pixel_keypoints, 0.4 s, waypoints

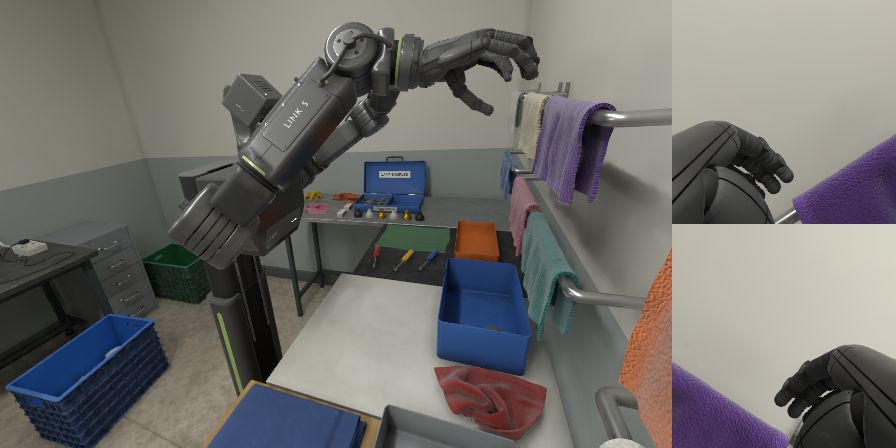R 219 -174 401, 78 60 18, 59 -60 -54, 44, tips 13 11 105, 18 68 105, 3 68 105, -10 68 102, -24 70 92. L 280 -244 556, 61 78 -17, -60 59 54, 44, tips 12 -11 105, 18 -67 105, 4 -68 105, -11 -68 102, -23 -69 92. Base. Camera 1447, -9 -92 -38

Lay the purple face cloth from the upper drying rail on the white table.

R648177434690317442744245430t500500500i500500500m500500500r500500500l500500500 L643215426675310425714257414t500500500i500500500r500500500l500500500 B500500500
